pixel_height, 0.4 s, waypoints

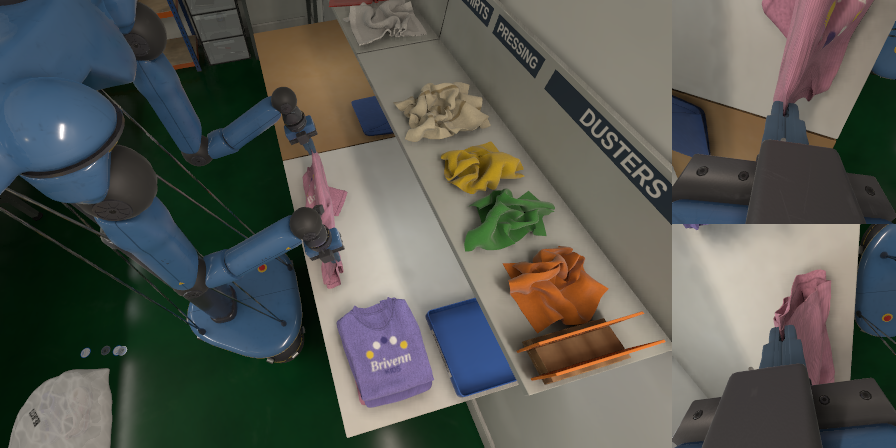R -30 852 398, 27 96 7, -94 27 -22, 4. L -112 836 807, 26 96 6, -94 27 -22, 4. Base. Camera 1002, -3 86 51, 100 3 0

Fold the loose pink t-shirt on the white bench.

R345258116496501515502 L320153131496501515501 B500500500
